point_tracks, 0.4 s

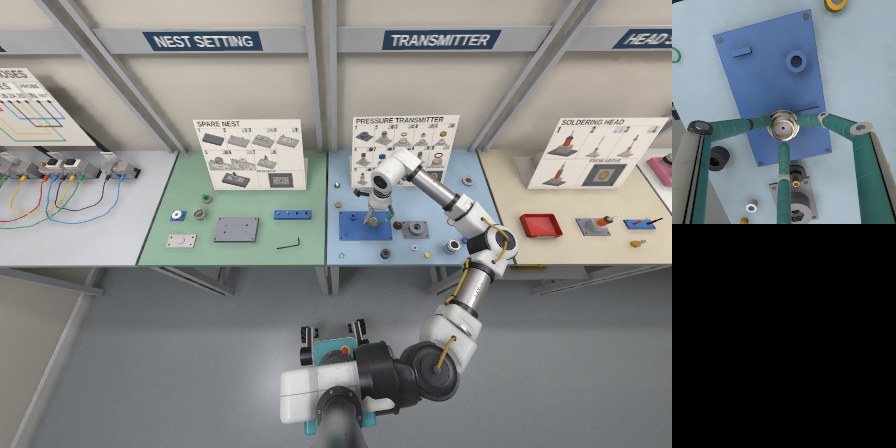R 153 -16 972, 0 45 89, 68 -65 32, 38, tips 0 -25 199, 22 13 199, -22 13 200. Base. Camera 1777, 0 -45 -90
0: (377.3, 203.7, 0.865)
1: (368.2, 223.8, 0.963)
2: (377.2, 214.5, 0.982)
3: (0.000, -0.025, 0.199)
4: (0.022, 0.013, 0.199)
5: (-0.022, 0.013, 0.200)
base: (0.000, 0.000, 0.000)

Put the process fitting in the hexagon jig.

0: (377.2, 203.8, 0.865)
1: (369.2, 222.7, 0.965)
2: (376.2, 215.6, 0.980)
3: (0.000, -0.018, 0.199)
4: (0.016, 0.009, 0.200)
5: (-0.016, 0.009, 0.200)
